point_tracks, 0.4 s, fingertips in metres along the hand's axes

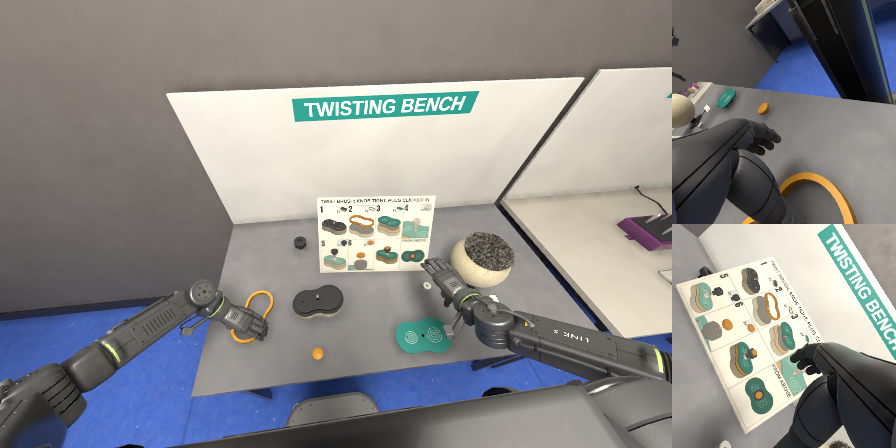R 285 173 649, 10 29 95, -39 -87 30, 81, tips 13 -22 97, 18 101 97, 3 102 98, -11 102 95, -24 99 77. L -275 333 691, 0 66 75, -96 -22 19, 81, tips 12 16 100, 18 -94 101, 3 -95 103, -11 -95 99, -23 -92 82. Base. Head -7 49. Camera 795, 0 -66 -75
0: (449.6, 281.2, 0.535)
1: (442.8, 299.6, 0.634)
2: (424.5, 266.7, 0.664)
3 thumb: (0.013, -0.022, 0.097)
4 index: (0.018, 0.101, 0.097)
5 middle: (0.003, 0.102, 0.098)
6 ring: (-0.011, 0.102, 0.095)
7 little: (-0.024, 0.099, 0.077)
10: (232.4, 317.7, 0.600)
11: (231.6, 325.8, 0.700)
12: (260.3, 336.1, 0.681)
13 thumb: (0.012, 0.016, 0.100)
14 index: (0.018, -0.094, 0.101)
15 middle: (0.003, -0.095, 0.103)
16 ring: (-0.011, -0.095, 0.099)
17 little: (-0.023, -0.092, 0.082)
base: (0.000, 0.000, 0.000)
head: (-0.119, 0.851)

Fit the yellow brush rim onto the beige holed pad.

0: (448.0, 284.6, 0.537)
1: (441.7, 304.3, 0.633)
2: (423.6, 271.0, 0.667)
7 little: (-0.024, 0.099, 0.076)
10: (233.2, 312.8, 0.607)
11: (232.3, 321.6, 0.707)
12: (260.8, 331.6, 0.687)
14 index: (0.018, -0.095, 0.101)
16 ring: (-0.011, -0.096, 0.100)
head: (-0.122, 0.851)
